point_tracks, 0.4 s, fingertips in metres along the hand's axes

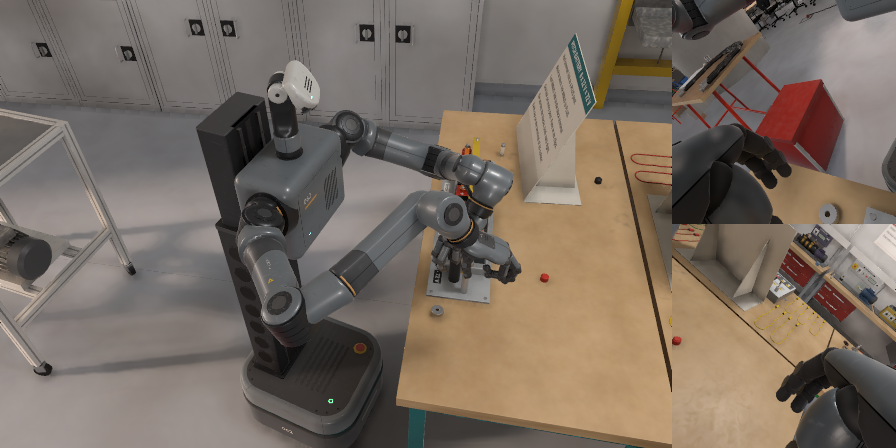R 322 106 1212, 7 72 69, 99 3 -13, 60, tips 17 9 123, 27 85 125, 6 85 125, -13 40 66. L 288 81 1413, 6 72 69, 77 -47 43, 59, tips 17 -9 124, 27 -85 124, 6 -85 125, -13 -40 66. Base. Camera 1229, -7 -73 -68
0: (492.3, 232.8, 1.129)
1: (466.5, 271.8, 1.217)
2: (504.7, 273.3, 1.206)
3 thumb: (0.017, 0.009, 0.123)
4 index: (0.027, 0.085, 0.125)
5 middle: (0.006, 0.085, 0.125)
6 ring: (-0.013, 0.040, 0.066)
10: (454.5, 220.7, 1.330)
11: (461.4, 247.8, 1.430)
12: (439.6, 263.6, 1.396)
13 thumb: (0.017, -0.009, 0.124)
14 index: (0.027, -0.085, 0.124)
15 middle: (0.006, -0.085, 0.125)
16 ring: (-0.013, -0.040, 0.066)
base: (0.000, 0.000, 0.000)

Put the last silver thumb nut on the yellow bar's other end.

0: (492.4, 232.6, 1.129)
1: (466.7, 271.7, 1.217)
2: (505.0, 273.2, 1.206)
4 index: (0.027, 0.084, 0.125)
6 ring: (-0.013, 0.040, 0.067)
10: (441.6, 260.1, 1.381)
11: (451.7, 286.3, 1.473)
12: (425.6, 297.7, 1.452)
14 index: (0.027, -0.084, 0.124)
15 middle: (0.006, -0.084, 0.125)
16 ring: (-0.013, -0.041, 0.066)
